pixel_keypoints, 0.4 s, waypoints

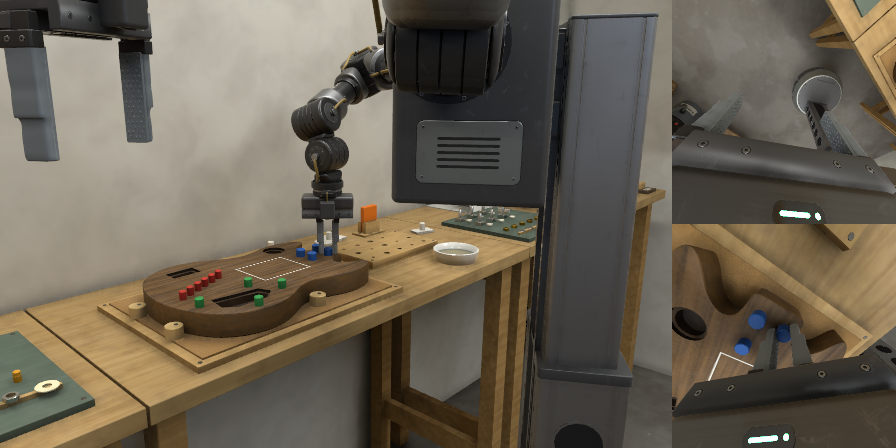R -18 54 1305, 1 97 25, 100 -1 -1, 18. L -185 -69 454, 1 97 24, 23 -24 94, 110. Base. Camera 443, -1 -97 -24

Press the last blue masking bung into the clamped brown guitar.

R491455500480534500503533500 L242127505305353503200377504 B500500500
